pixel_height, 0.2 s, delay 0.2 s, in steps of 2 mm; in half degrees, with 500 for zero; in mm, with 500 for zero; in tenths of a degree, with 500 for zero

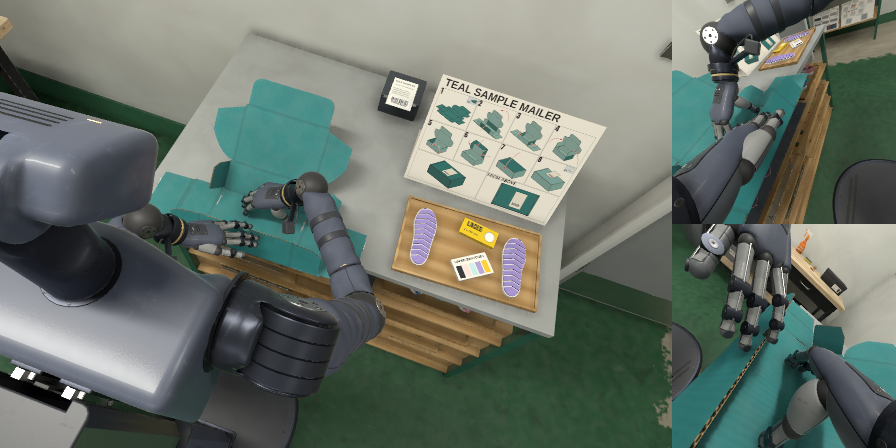R -84 1021 540, -2 100 2, -96 -3 29, 96, tips 16 -11 122, 21 106 124, 4 107 125, -13 107 122, -28 104 102. L -193 984 398, 8 98 -19, -90 -1 -44, 29, tips 55 -104 74, 27 -143 97, 6 -153 102, -23 -149 87, -40 -126 82. Base. Camera 1856, 8 88 46, 100 -10 0

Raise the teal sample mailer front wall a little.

R267220412498500498492t501504501i500500500m498498502r500499500l500500500 L211296428487467494501t500500500m497500500r501503508l501503503 B500500500
